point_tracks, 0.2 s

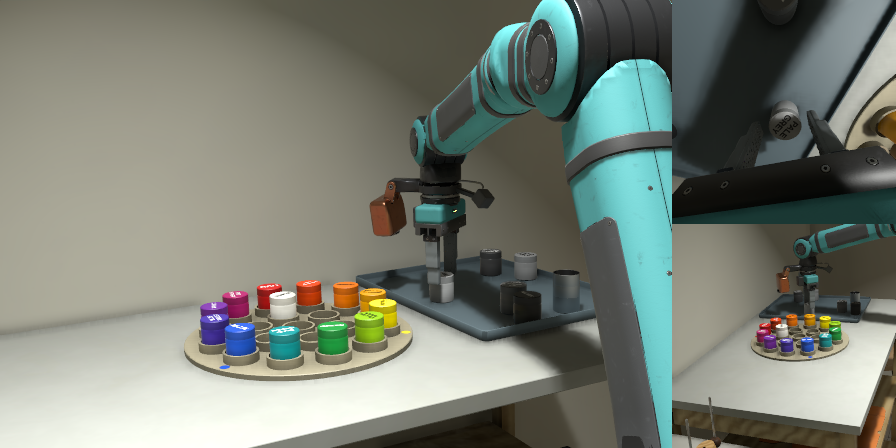R 181 82 1296, 4 98 17, -51 17 -85, 60. Camera 362, -5 -98 -17
0: (439.8, 201.6, 1.276)
1: (450.3, 266.4, 1.330)
2: (432.0, 276.9, 1.262)

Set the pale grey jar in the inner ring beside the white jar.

0: (440.0, 210.5, 1.279)
1: (450.4, 274.9, 1.333)
2: (432.2, 285.8, 1.265)
